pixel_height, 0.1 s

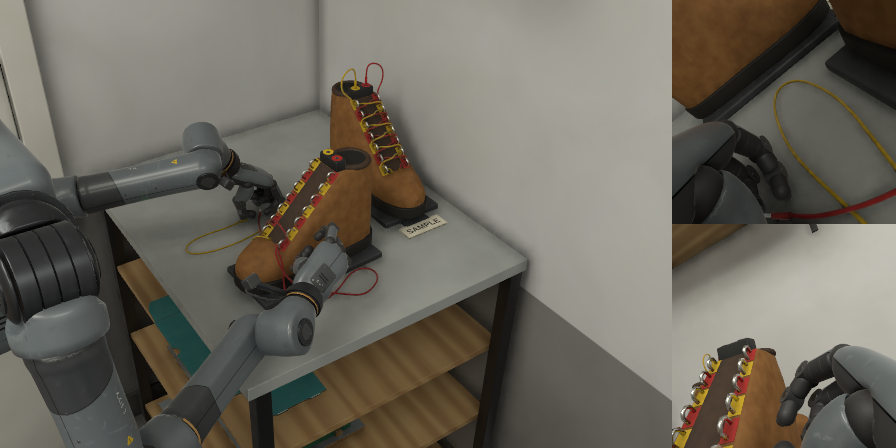R -34 839 1115, -16 31 94, 77 -55 32, 3, tips 18 33 107, 25 60 109, 6 44 75, -13 40 67. L -156 947 1356, 0 100 0, -83 0 -56, 5, tips 17 -31 108, 25 -62 108, 6 -44 75, -13 -40 66. Base. Camera 951, 0 58 81, 100 0 0

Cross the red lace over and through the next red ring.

R314242112500500500501t500500500i500501500m500500500r500500500 L258215002500500500500t500500500i500500500m500500500r500500499 B500500500
